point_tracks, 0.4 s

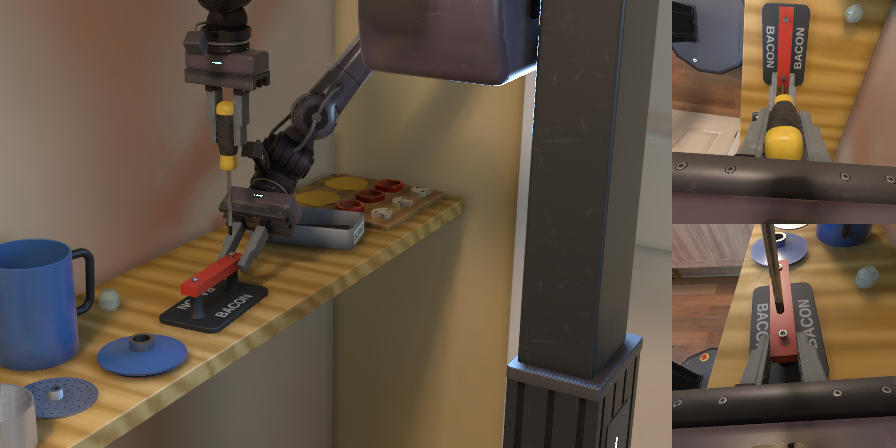R -149 54 1633, -36 77 -53, -91 -14 40, 25. L -151 -125 1563, -1 94 33, -89 -16 43, 28. Base. Camera 1500, 1 -94 -33
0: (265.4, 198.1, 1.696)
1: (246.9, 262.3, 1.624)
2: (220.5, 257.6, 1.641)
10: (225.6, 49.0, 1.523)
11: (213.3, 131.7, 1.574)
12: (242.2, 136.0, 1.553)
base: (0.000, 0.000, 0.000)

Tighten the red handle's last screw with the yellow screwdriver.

0: (265.4, 198.4, 1.696)
1: (239.6, 261.5, 1.629)
2: (227.5, 259.3, 1.637)
10: (224.2, 49.2, 1.523)
11: (219.4, 134.6, 1.560)
12: (233.4, 133.5, 1.567)
